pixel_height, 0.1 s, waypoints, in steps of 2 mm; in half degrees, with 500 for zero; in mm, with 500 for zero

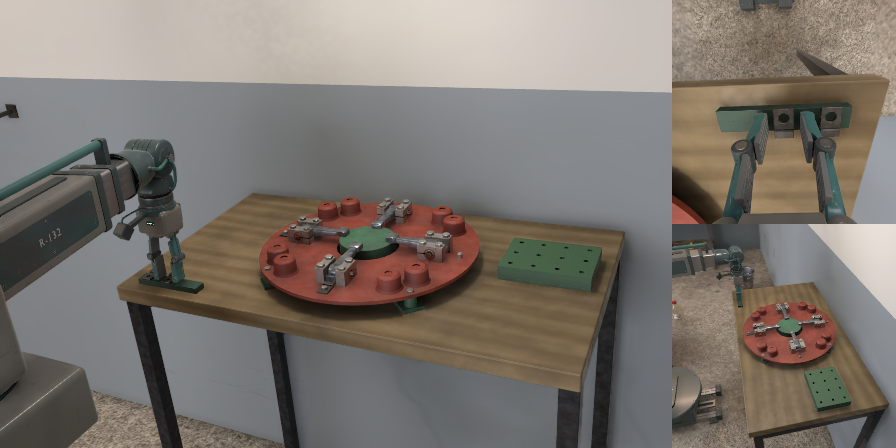R -382 620 1228, -2 100 -5, -89 0 45, 33. Camera 1468, -4 41 91, 100 9 0

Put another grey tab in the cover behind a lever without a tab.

R168272424500500500477
